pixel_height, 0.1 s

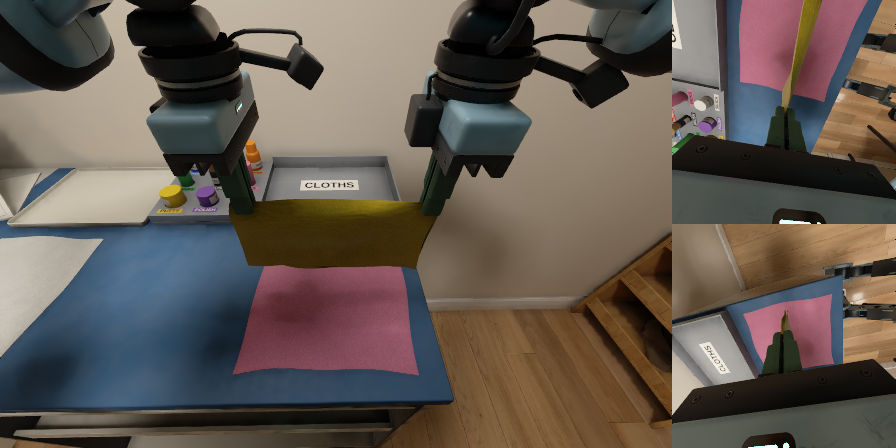R 111 192 228, 0 100 1, -1 1 -100, 2. L -108 193 231, 1 100 1, 0 1 -100, 2. Base. Head 0 45. Camera 388, 0 71 71, 100 0 0

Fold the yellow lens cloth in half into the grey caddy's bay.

R426193195504500500498 L245192195503500500498 B500500500
